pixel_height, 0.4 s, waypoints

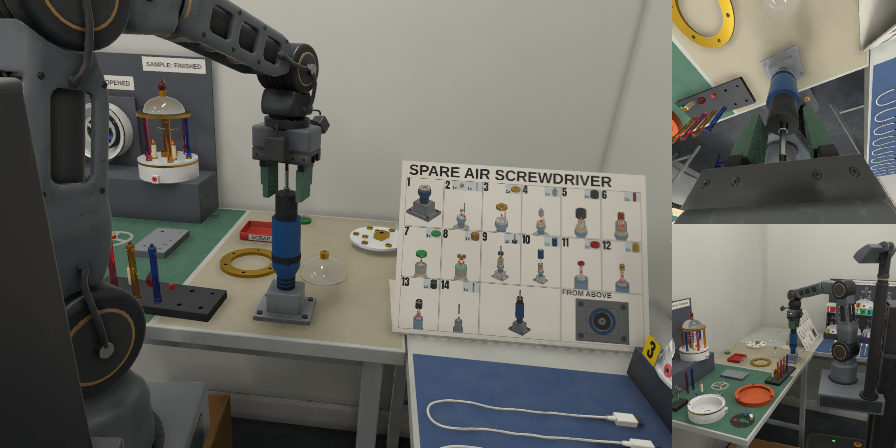R -70 218 709, 0 100 0, 95 0 -32, 46. Base. Camera 447, 2 36 93, 100 -5 0

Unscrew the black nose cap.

R286189229500500500476 B500500500
